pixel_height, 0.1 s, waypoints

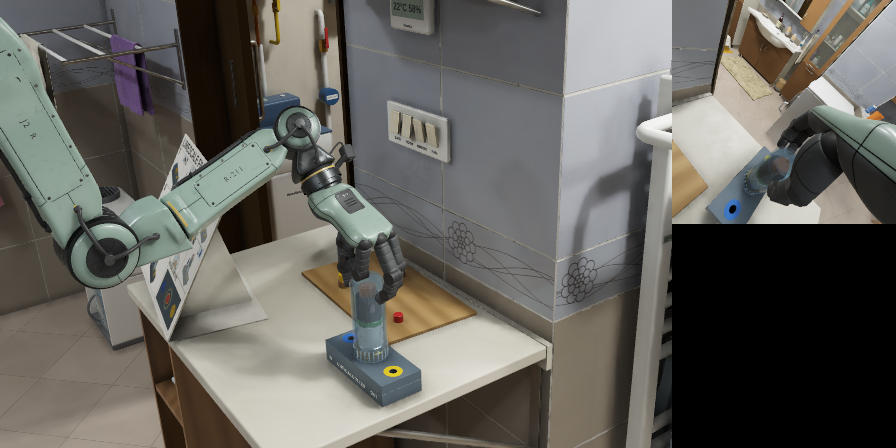R 12 582 1116, 0 100 0, 69 0 -72, 55, tips 17 17 149, 31 91 150, 8 92 150, -14 52 68. Base. Camera 753, -3 39 92, 100 7 0

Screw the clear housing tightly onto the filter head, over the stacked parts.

R367283172500444500509t503498500i500506500m500505500r501497509 B501500500
